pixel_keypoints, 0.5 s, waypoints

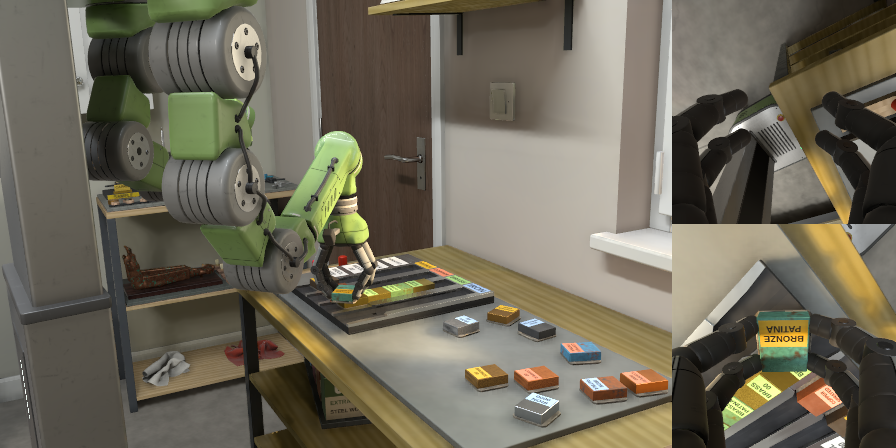R 18 123 1318, 5 97 22, -96 -2 29, 34, tips 19 -25 146, 18 25 146, -18 25 146, -18 -25 146. L -221 2 1642, 4 97 23, 100 -3 -6, 58, tips 18 38 147, 18 -37 147, -18 -37 147, -18 36 147. Base. Camera 498, -4 -97 -23

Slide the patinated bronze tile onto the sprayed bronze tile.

R463487580472576573462569584t500517494i500475491m500475491r500526490 L403425500424499500388501500t500499500i500500500m500500500r500500500 B499500500
